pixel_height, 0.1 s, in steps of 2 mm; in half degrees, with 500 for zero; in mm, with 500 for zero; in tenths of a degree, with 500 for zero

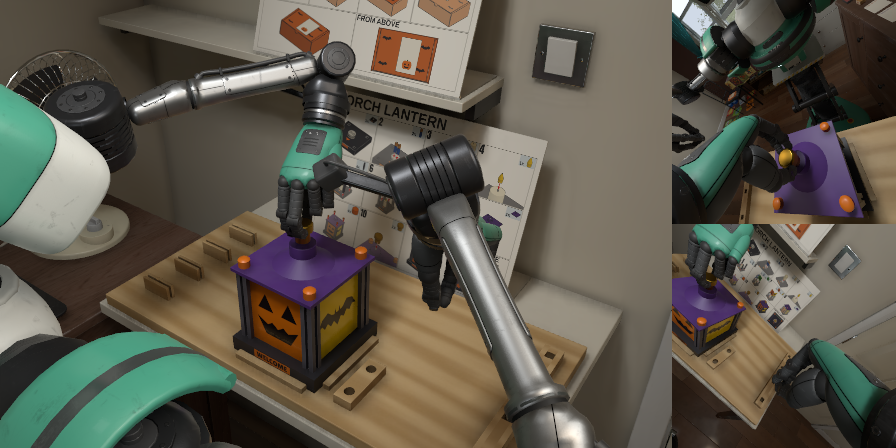R 107 440 580, -1 100 0, 42 0 91, 0, tips 15 40 123, 24 48 125, 6 49 124, -10 42 61, -21 40 54. L -49 485 808, 1 100 -1, 32 1 95, 23, tips 15 -27 124, 24 -65 125, 6 -65 125, -11 -43 56, -22 -42 51. Base. Camera 1556, 0 52 86, 100 0 0

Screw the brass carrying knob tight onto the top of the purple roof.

R435294558500500500500t500503499i501502500m500500500r500500499l500500499 L301222535500507501485t501480494i498510497m500509497r500500500l500500500 B500500500
